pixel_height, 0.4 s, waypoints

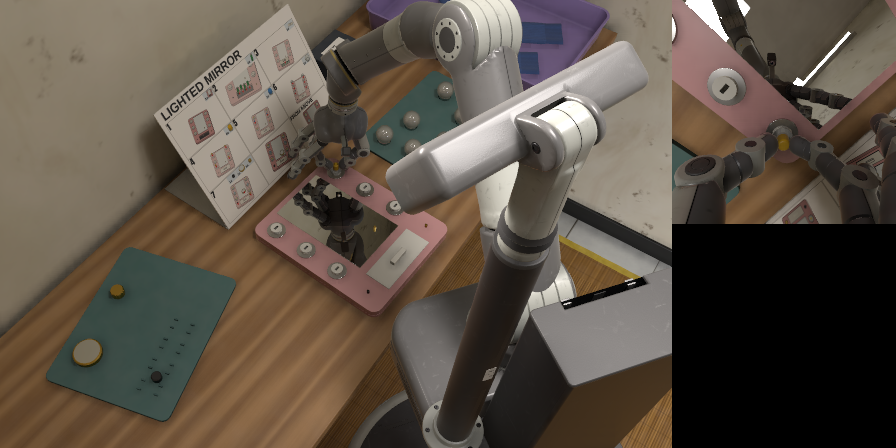R -5 1210 1035, -8 100 0, -100 -8 -6, 10, tips 0 -18 175, 30 96 176, 0 15 178, -30 95 176. Base. Camera 1270, 0 81 58, 100 0 0

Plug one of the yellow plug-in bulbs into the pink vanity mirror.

R335161061500500500507t500497499i500505497m500504500r500506497 B500500500
